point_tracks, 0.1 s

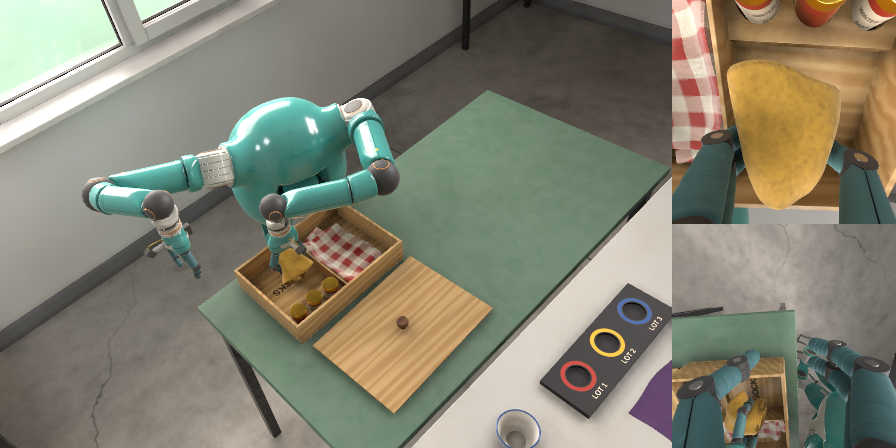R -390 114 1593, 13 68 72, -66 -48 57, 54, tips 0 -36 145, 12 35 146, -12 35 146. L -130 117 1714, 13 68 72, -73 56 -39, 26, tips 0 26 146, 12 -17 147, -12 -17 147. Base. Camera 1368, -13 -68 -72
0: (173.5, 235.8, 1.506)
1: (195.7, 273.1, 1.572)
2: (181.2, 258.7, 1.614)
3: (0.000, -0.036, 0.145)
4: (0.012, 0.035, 0.146)
5: (-0.012, 0.035, 0.146)
10: (281.1, 236.0, 1.627)
11: (283.3, 268.6, 1.705)
12: (295.5, 259.2, 1.723)
13: (0.000, 0.026, 0.146)
14: (0.012, -0.017, 0.147)
15: (-0.012, -0.017, 0.147)
base: (0.000, 0.000, 0.000)

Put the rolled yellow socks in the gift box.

0: (173.5, 235.9, 1.507)
1: (195.8, 273.2, 1.572)
2: (181.2, 258.6, 1.615)
3: (0.000, -0.035, 0.145)
10: (275.9, 243.4, 1.629)
11: (278.4, 275.6, 1.706)
12: (290.0, 266.6, 1.724)
13: (0.000, 0.024, 0.146)
14: (0.012, -0.015, 0.146)
15: (-0.012, -0.015, 0.146)
